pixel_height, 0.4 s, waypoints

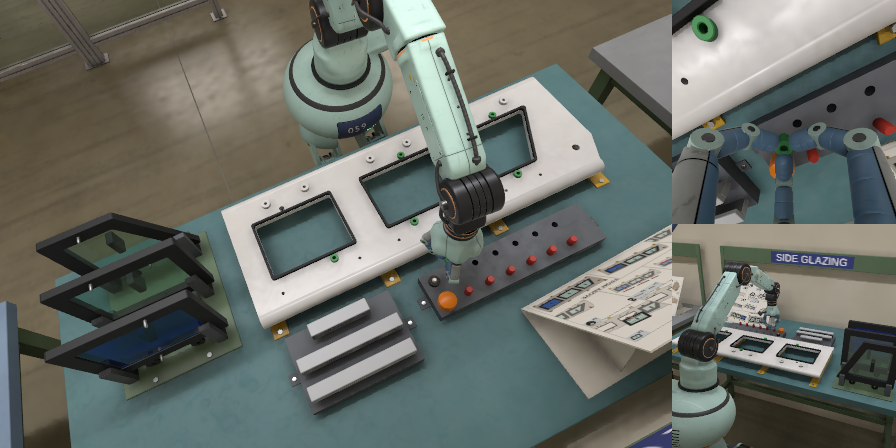R 143 793 324, 0 100 0, 83 0 -55, 13, tips 0 -14 132, 12 7 132, -13 7 132. Base. Camera 866, -10 88 47, 99 11 0

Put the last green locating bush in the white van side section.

R372232083500539500487t500503498i495498497m505497497
